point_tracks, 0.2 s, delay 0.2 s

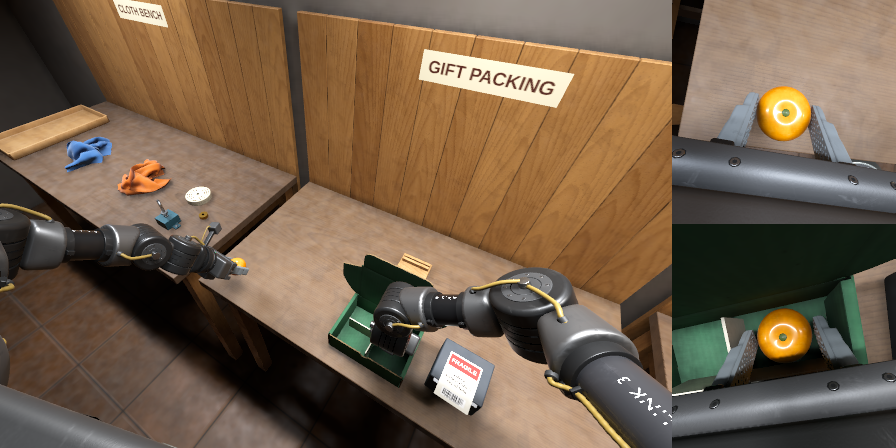R 166 303 820, 24 36 90, 85 37 -37, 61. L -289 122 876, 32 25 91, 82 40 -40, 54. Base. Head 15 45. Camera 821, 0 -71 -71
0: (393.4, 333.5, 0.711)
1: (382.7, 327.3, 0.835)
2: (410.3, 342.5, 0.805)
10: (206.0, 259.2, 0.767)
11: (244.4, 270.9, 0.862)
12: (226.9, 259.2, 0.891)
base: (0.000, 0.000, 0.000)
head: (0.260, 0.786)

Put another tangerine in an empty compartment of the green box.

0: (399.5, 326.7, 0.668)
1: (387.2, 320.6, 0.792)
2: (416.5, 336.4, 0.762)
10: (228.6, 265.2, 0.748)
11: (264.6, 275.8, 0.844)
12: (247.1, 264.7, 0.871)
head: (0.260, 0.788)
